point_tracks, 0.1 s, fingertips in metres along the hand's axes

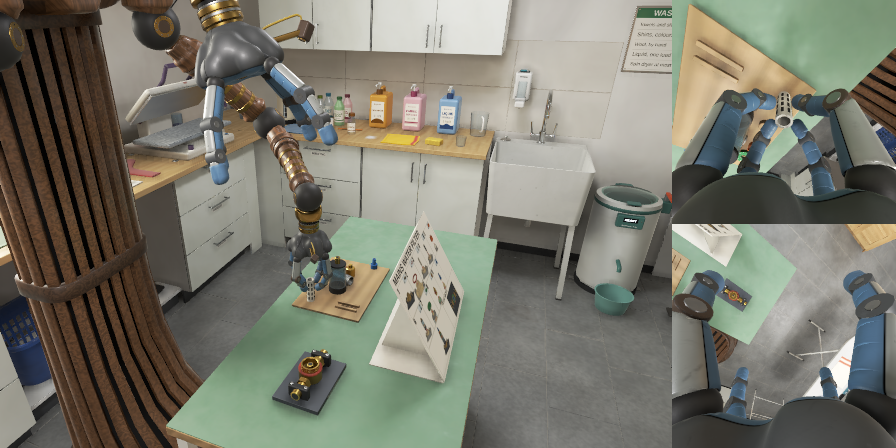R -100 -113 700, 31 91 27, -50 40 -77, 195, tips 0 -110 179, 109 0 179, 0 109 179, -109 0 179. L -79 178 1421, 0 90 44, -56 36 -74, 38, tips 0 29 179, 29 0 179, 0 -28 179, -29 0 179. Base. Camera 847, 0 -90 -43
0: (239.5, 68.8, 0.667)
1: (307.4, 130.7, 0.783)
2: (219.5, 170.8, 0.617)
3 thumb: (0.000, -0.110, 0.179)
4 index: (0.109, 0.000, 0.179)
5 middle: (0.000, 0.109, 0.179)
6 ring: (-0.109, 0.000, 0.179)
10: (308.5, 246.6, 1.369)
11: (303.6, 285.3, 1.400)
12: (315.0, 276.8, 1.442)
13 thumb: (0.000, 0.029, 0.179)
14 index: (0.029, 0.000, 0.179)
15 middle: (0.000, -0.028, 0.179)
16 ring: (-0.029, 0.000, 0.179)
base: (0.000, 0.000, 0.000)

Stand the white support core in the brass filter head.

0: (239.4, 68.8, 0.667)
1: (307.3, 130.8, 0.783)
2: (219.4, 170.8, 0.617)
10: (308.5, 246.6, 1.369)
11: (304.4, 284.7, 1.402)
12: (314.3, 277.2, 1.440)
13 thumb: (0.000, 0.024, 0.179)
14 index: (0.025, 0.000, 0.179)
15 middle: (0.000, -0.024, 0.179)
16 ring: (-0.025, 0.000, 0.179)
